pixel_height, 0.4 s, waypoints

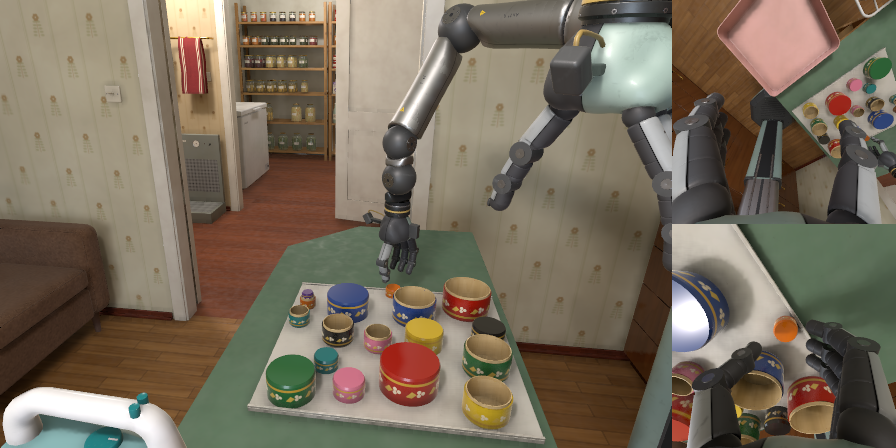R 143 487 959, 0 100 1, 62 0 79, 51, tips 0 -35 145, 23 33 147, 0 34 147, -23 34 147. L 207 123 345, 0 100 0, -63 0 78, 126, tips 0 76 145, 23 -74 147, 0 -74 147, -23 -74 147. Base. Camera 564, 0 36 93, 100 0 0

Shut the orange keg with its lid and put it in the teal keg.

R392285035500500500492t500505500i500495500m500495500r500495500 L581214441500500500500 B500500500
